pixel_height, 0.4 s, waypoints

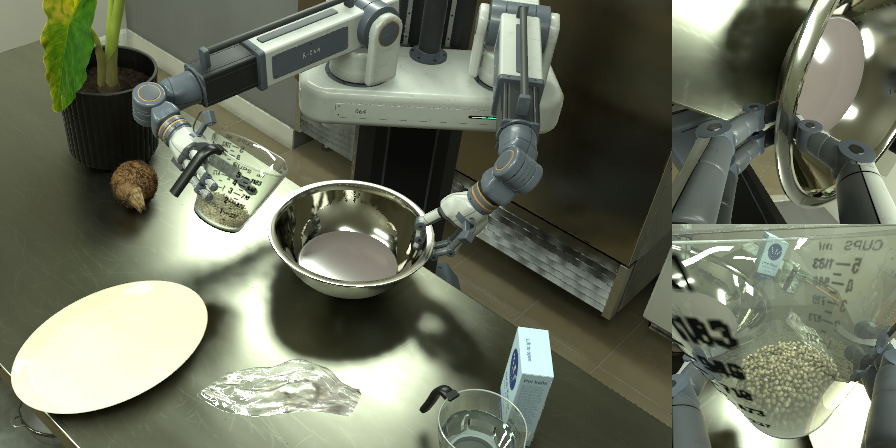R -124 958 1272, 69 26 -68, -51 -48 -71, 110, tips 0 -62 147, 12 68 148, -12 62 148. L 242 1061 1261, -57 82 8, -81 -57 12, 0, tips 0 8 145, 12 -6 146, -12 -6 146. Camera 1144, 5 63 78, 100 -7 0

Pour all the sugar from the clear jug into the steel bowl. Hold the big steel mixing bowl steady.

R264188213487471513485t500529501i500480504m500479502 L422245084500500500500t500475485i500518490m500517491
